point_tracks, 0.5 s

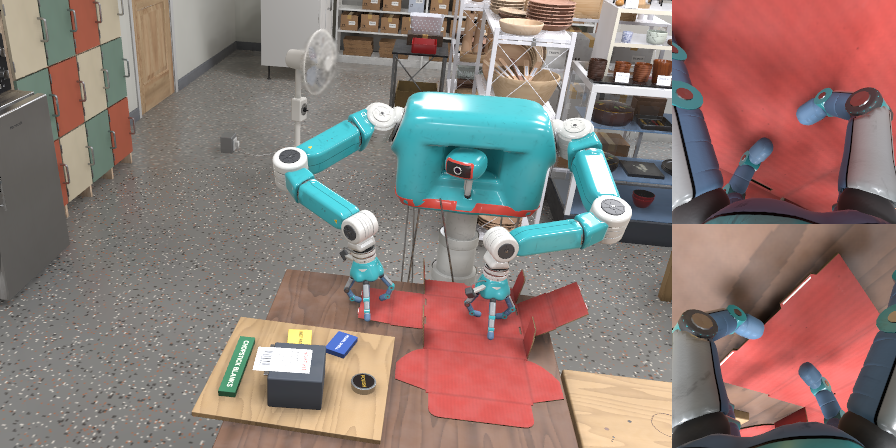R 91 198 1689, 15 89 42, 98 -8 -19, 45, tips 0 -30 113, 96 0 108, 0 28 111, -92 0 112. L 385 240 1666, -5 90 44, -99 -10 10, 32, tips 0 23 108, 94 0 110, 0 -23 108, -95 0 109. Base. Camera 940, 4 -89 -45
0: (363.9, 259.3, 1.639)
1: (357.8, 300.4, 1.696)
2: (382.5, 299.1, 1.683)
3: (0.000, -0.030, 0.113)
4: (0.096, 0.000, 0.108)
5: (0.000, 0.028, 0.111)
6: (-0.092, 0.000, 0.112)
10: (493.6, 276.8, 1.613)
11: (475.9, 316.1, 1.669)
12: (496.5, 318.5, 1.663)
13: (0.000, 0.023, 0.108)
14: (0.094, 0.000, 0.110)
15: (0.000, -0.023, 0.108)
16: (-0.095, 0.000, 0.109)
base: (0.000, 0.000, 0.000)

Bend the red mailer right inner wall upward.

0: (366.8, 252.0, 1.628)
1: (367.7, 293.8, 1.682)
2: (385.7, 291.4, 1.672)
3: (0.000, -0.019, 0.107)
5: (0.000, 0.029, 0.112)
6: (-0.096, 0.000, 0.108)
10: (493.1, 278.7, 1.616)
11: (474.0, 317.4, 1.673)
12: (497.5, 320.2, 1.667)
13: (0.000, 0.026, 0.110)
14: (0.093, 0.000, 0.111)
15: (0.000, -0.026, 0.110)
16: (-0.091, 0.000, 0.112)
